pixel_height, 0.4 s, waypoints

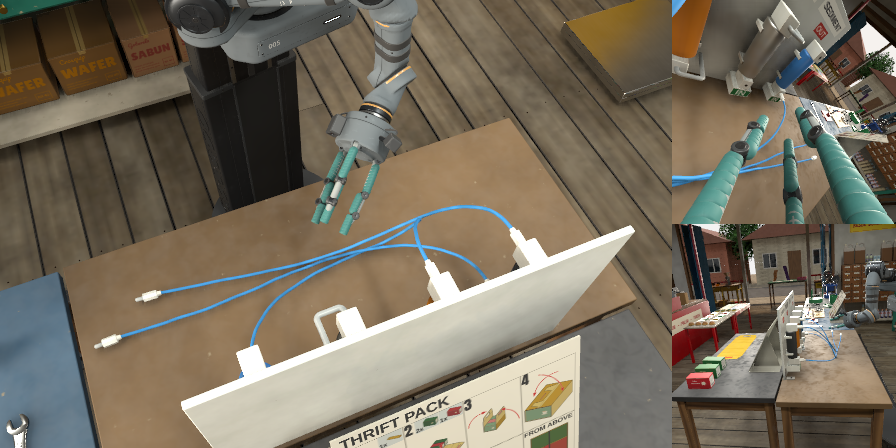R -3 995 594, -39 35 -85, -18 -94 -30, 50. Base. Camera 1201, 1 86 51, 100 -1 0

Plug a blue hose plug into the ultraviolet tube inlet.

R257243138504534498500 B500500500
